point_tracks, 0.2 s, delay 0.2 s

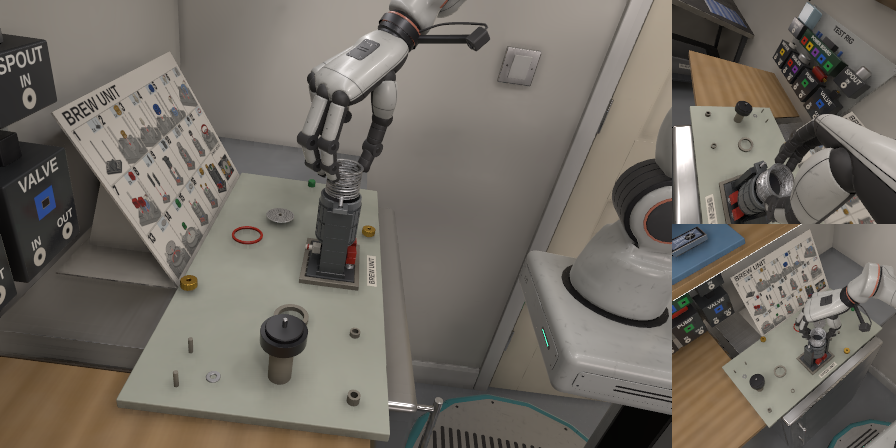R 16 -92 719, -13 85 51, -79 22 -57, 49, tips 21 30 177, 34 100 178, 9 100 178, -15 61 79, -31 59 72. Base. Camera 1342, 12 -85 -51
0: (357.4, 84.9, 0.658)
1: (362.3, 159.9, 0.739)
2: (327.4, 166.5, 0.699)
3: (0.021, 0.030, 0.177)
4: (0.034, 0.100, 0.178)
5: (0.009, 0.100, 0.178)
6: (-0.015, 0.061, 0.079)
7: (-0.031, 0.059, 0.072)
base: (0.000, 0.000, 0.000)

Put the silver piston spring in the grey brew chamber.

0: (356.2, 90.3, 0.663)
1: (357.7, 165.0, 0.739)
2: (330.5, 170.4, 0.708)
3: (0.022, 0.037, 0.175)
4: (0.033, 0.096, 0.178)
5: (0.009, 0.096, 0.177)
7: (-0.031, 0.059, 0.073)
